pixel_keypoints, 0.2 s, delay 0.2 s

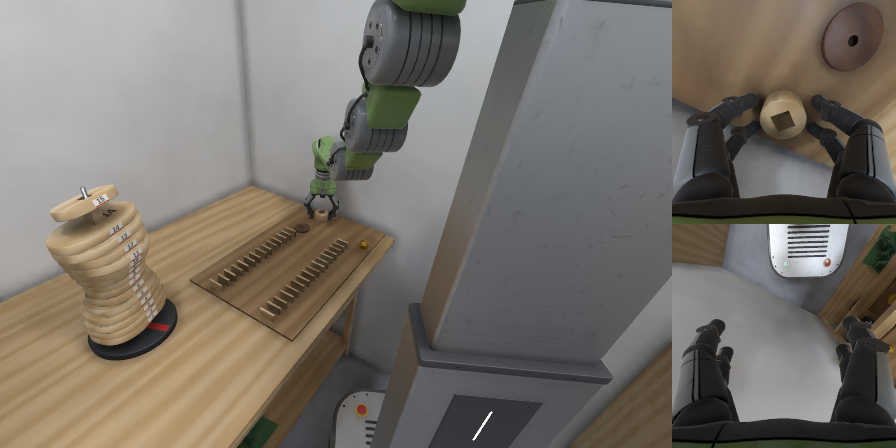R 421 29 841, -8 84 53, -100 -10 0, 126, tips 18 -74 147, 18 74 147, -18 74 147, -18 -74 147. L -56 -39 1192, -8 85 53, -100 -7 -3, 57, tips 19 37 146, 18 -36 146, -18 -37 146, -18 37 146. Base. Camera 637, 8 -84 -53

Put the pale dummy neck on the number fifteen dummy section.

R671455499682518500628511500 L486440501476483501493484501t500495500i500505500m500505500r500495500
